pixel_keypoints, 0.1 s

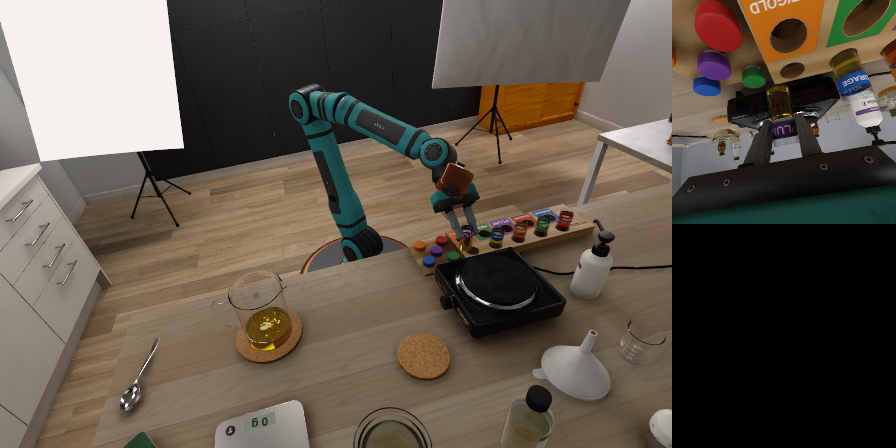R 337 21 926, 25 93 -26, 97 -23 12, 31. Base. Camera 1603, -12 -80 -59

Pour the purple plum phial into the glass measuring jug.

R594449472606515471613512467 B500500500
